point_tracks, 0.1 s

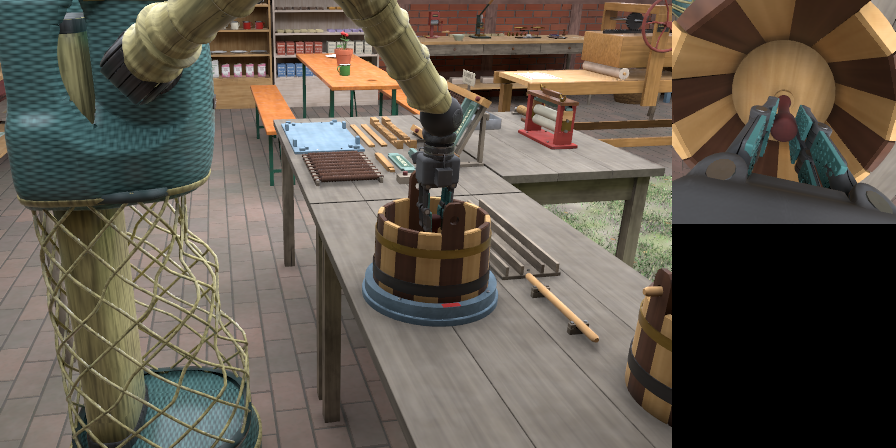R 213 -7 1387, -1 93 36, 98 -6 17, 26. Base. Camera 666, 1 -93 -36
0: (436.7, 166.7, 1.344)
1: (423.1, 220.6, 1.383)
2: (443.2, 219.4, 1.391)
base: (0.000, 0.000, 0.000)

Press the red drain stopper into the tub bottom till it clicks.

0: (436.2, 167.3, 1.345)
1: (428.4, 220.8, 1.386)
2: (437.2, 220.2, 1.390)
